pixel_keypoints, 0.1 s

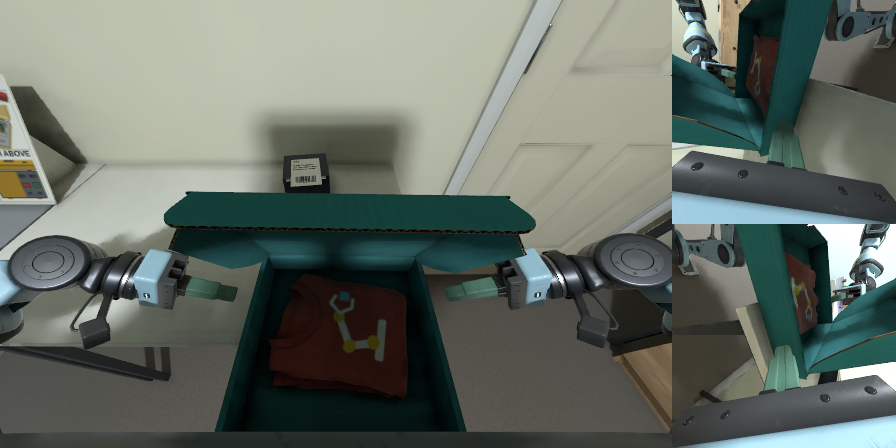R 201 118 382, -86 32 39, -51 -57 -65, 0. L -184 119 383, 86 31 40, -51 56 66, 0. Base. Head 0 49. Camera 423, 0 -66 -75

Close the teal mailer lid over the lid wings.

R695588505612615506610607498 L317588507397614508401607499
